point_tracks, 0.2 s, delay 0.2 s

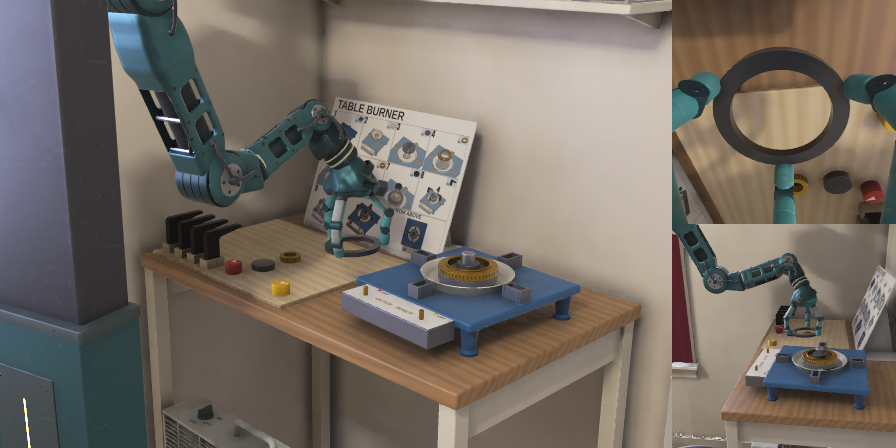R 30 31 1773, 3 95 30, -99 7 -10, 101, tips 0 -61 152, 50 29 152, -50 29 152. Base. Camera 646, 0 -96 -29
0: (348.8, 177.5, 1.737)
1: (382.6, 237.1, 1.779)
2: (318.6, 241.5, 1.767)
3: (0.000, -0.061, 0.152)
4: (0.050, 0.029, 0.152)
5: (-0.050, 0.029, 0.152)
base: (0.000, 0.000, 0.000)

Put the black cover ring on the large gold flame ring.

0: (398.8, 163.6, 1.676)
1: (431.8, 227.1, 1.704)
2: (372.6, 229.4, 1.715)
3: (0.000, -0.050, 0.152)
4: (0.032, 0.019, 0.150)
5: (-0.033, 0.019, 0.150)
